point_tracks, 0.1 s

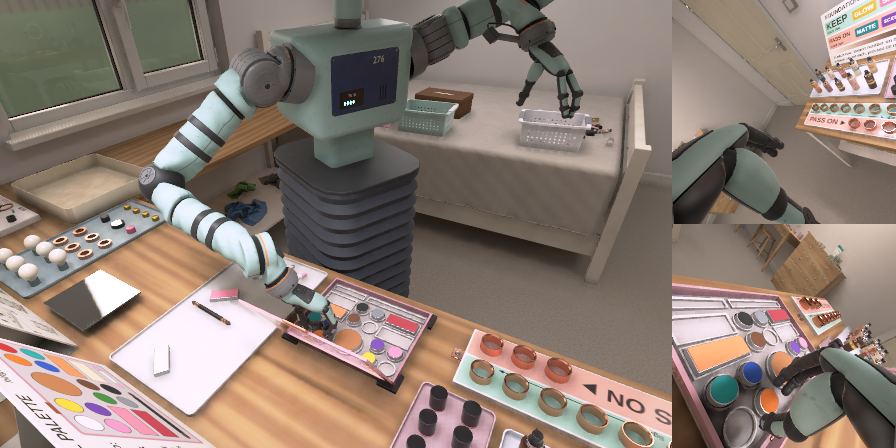R -42 211 805, 4 85 53, 96 11 -26, 30, tips 12 19 105, 21 62 106, 6 62 106. L 397 -225 759, 4 85 53, -52 -44 73, 81, tips 13 10 103, 18 -89 104, 3 -90 105. Base. Camera 642, -4 -84 -53
0: (310.1, 281.2, 0.742)
1: (302.9, 324.3, 0.812)
2: (326.3, 328.7, 0.799)
3: (0.012, 0.019, 0.105)
4: (0.021, 0.062, 0.106)
5: (0.006, 0.062, 0.106)
10: (558.3, 37.3, 0.695)
11: (519.3, 100.3, 0.796)
12: (567.0, 111.8, 0.722)
13: (0.013, 0.010, 0.103)
14: (0.018, -0.089, 0.104)
15: (0.003, -0.090, 0.105)
base: (0.000, 0.000, 0.000)

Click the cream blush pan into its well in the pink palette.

0: (297.0, 270.9, 0.735)
1: (287.7, 314.9, 0.806)
2: (317.0, 319.2, 0.793)
3: (0.012, 0.013, 0.105)
4: (0.020, 0.066, 0.106)
5: (0.005, 0.066, 0.106)
10: (558.1, 36.9, 0.695)
11: (519.2, 100.0, 0.796)
12: (566.8, 111.4, 0.722)
base: (0.000, 0.000, 0.001)
